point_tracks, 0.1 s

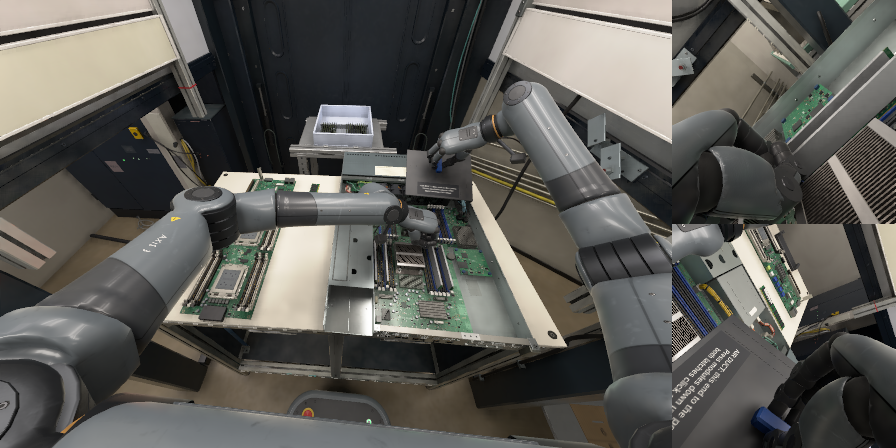R 308 -178 663, -2 28 96, -100 -9 1, 9, tips 17 33 123, 25 59 125, 6 59 124, -14 43 56. L 254 51 646, 33 56 76, -94 12 32, 0, tips 38 -69 92, 25 -46 65, 6 -40 64, -13 -38 59. Base. Camera 536, 0 -67 -74
0: (461.9, 136.3, 0.548)
1: (444.1, 163.2, 0.663)
2: (434.3, 162.3, 0.663)
3: (0.017, 0.033, 0.123)
4: (0.025, 0.059, 0.125)
5: (0.006, 0.059, 0.124)
6: (-0.014, 0.043, 0.056)
10: (421.7, 216.5, 0.555)
11: (419.6, 241.1, 0.649)
12: (427.0, 240.5, 0.642)
13: (0.038, -0.069, 0.092)
14: (0.025, -0.046, 0.065)
15: (0.006, -0.040, 0.064)
16: (-0.013, -0.038, 0.059)
base: (0.000, 0.000, 0.000)

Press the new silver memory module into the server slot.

0: (461.8, 136.5, 0.548)
1: (442.5, 163.2, 0.663)
2: (435.7, 162.6, 0.663)
3: (0.018, 0.047, 0.119)
4: (0.025, 0.052, 0.122)
5: (0.006, 0.053, 0.121)
10: (420.2, 221.5, 0.570)
11: (416.9, 244.5, 0.666)
12: (424.1, 244.1, 0.660)
13: (0.034, -0.055, 0.111)
14: (0.025, -0.048, 0.062)
15: (0.006, -0.040, 0.065)
